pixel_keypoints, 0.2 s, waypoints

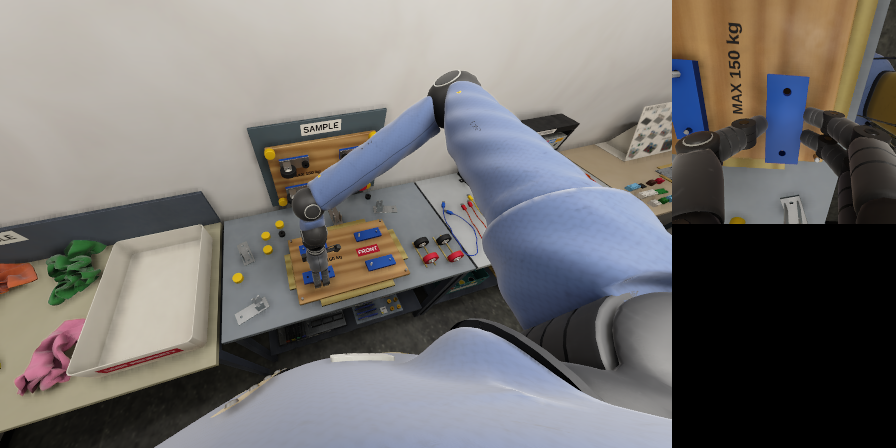R -67 187 856, -1 62 79, 28 76 -59, 41, tips 0 -31 176, 15 32 178, -15 31 178. Camera 865, 0 -61 -79

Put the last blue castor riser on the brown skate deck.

R481549501482564496485580506t500514496i500490498m500487497
